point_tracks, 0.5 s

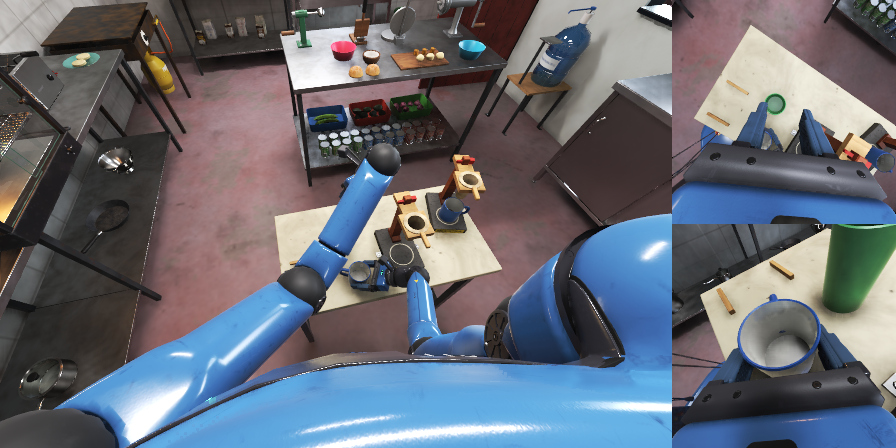R 82 191 955, -83 7 55, 28 -80 52, 81. L 45 -89 759, -25 20 95, 81 -49 32, 46. Base. Camera 943, 0 -54 -84
0: (387.0, 275.3, 0.888)
1: (353.6, 286.6, 0.928)
2: (359.9, 262.1, 0.981)
10: (364.4, 178.1, 0.645)
11: (358.7, 188.1, 0.769)
12: (341.1, 198.0, 0.748)
base: (0.000, 0.000, 0.000)

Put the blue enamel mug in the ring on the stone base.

0: (388.5, 273.8, 0.870)
1: (354.4, 282.5, 0.916)
2: (361.4, 260.6, 0.963)
base: (0.000, 0.000, 0.001)
